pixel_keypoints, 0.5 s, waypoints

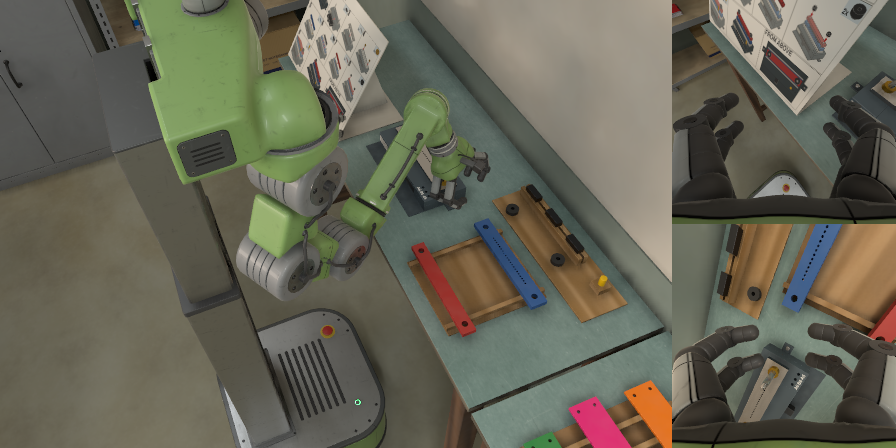R 285 -75 1341, 45 54 71, -62 76 -18, 48, tips 18 -32 131, 18 32 130, -18 31 130, -18 -31 130. L -44 -256 1543, 30 -22 93, 94 21 -26, 101, tips 18 59 146, 18 -58 147, -18 -58 146, -18 59 147. Base. Camera 1999, -8 -62 -78

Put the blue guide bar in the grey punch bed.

R648496474680536461655560475t500500501i500500501m500500500r500500500 L465351500505352499458340500t500500500i500500500r500500500 B500500500
